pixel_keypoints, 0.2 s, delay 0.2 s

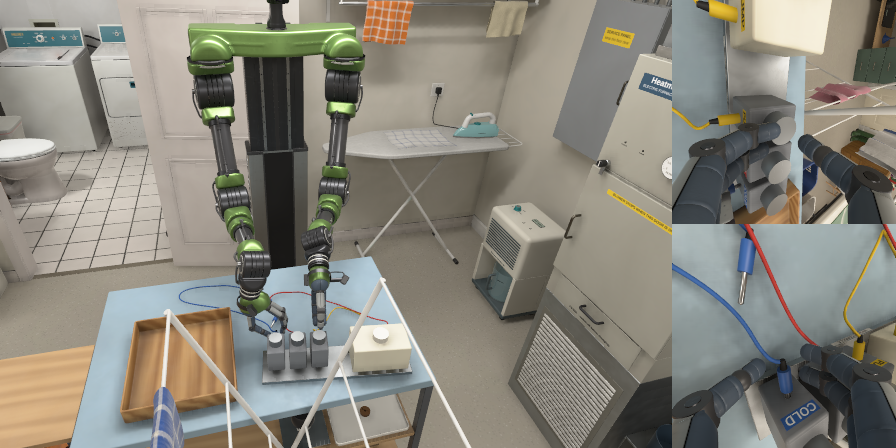R -180 311 1280, 45 77 44, 89 -42 -17, 32, tips 0 -27 146, 12 24 147, -12 22 147. L -44 270 1202, 2 100 -2, 10 -2 -99, 22, tips 0 22 145, 12 -12 144, -12 -21 146. Base. Camera 1889, 4 -83 -55

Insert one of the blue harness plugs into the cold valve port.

R414599503429646502441638504t500504499i500498500m500500500 L482578500484646496483641503t500501501i500492502m500500500
